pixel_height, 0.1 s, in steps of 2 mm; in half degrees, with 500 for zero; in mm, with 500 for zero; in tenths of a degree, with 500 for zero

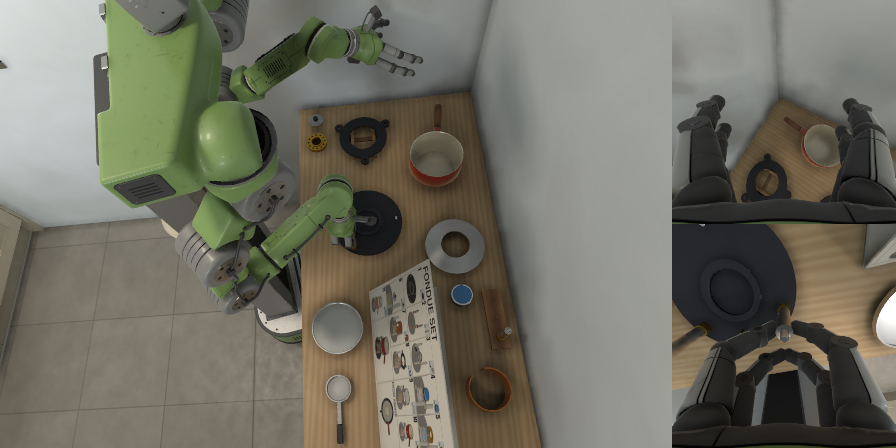R -109 1177 467, 0 100 0, -14 0 -99, 10, tips 19 -12 146, 18 14 146, -18 5 145, -18 -4 146. L 52 878 844, 72 57 40, 49 0 -87, 126, tips 18 74 147, 18 -74 147, -18 -74 147, -18 74 147. Base. Camera 2040, -11 91 39, 99 11 0

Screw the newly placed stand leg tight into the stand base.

R346231432500558499490t500529482i500458470m500462471r500540468 L396046581i500500500
